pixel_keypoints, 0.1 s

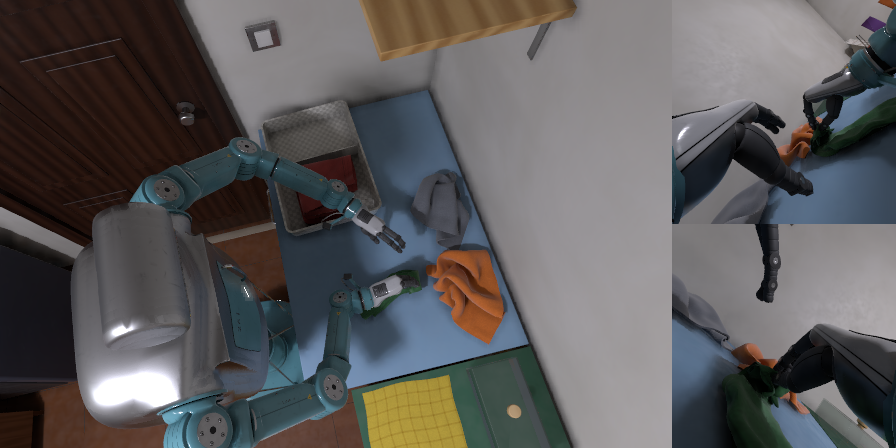R 226 175 1200, 80 2 60, 54 -45 -71, 0, tips 14 38 125, 19 52 126, 4 52 126. L 156 61 1212, 58 62 54, -57 -17 81, 90, tips 15 6 124, 21 -99 126, 4 -99 125. Base. Camera 2044, -7 -37 -93

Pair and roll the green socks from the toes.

R544591505t505527488i500482491m501491495 L529492500540523497562534503t500500500i500500500m500500500
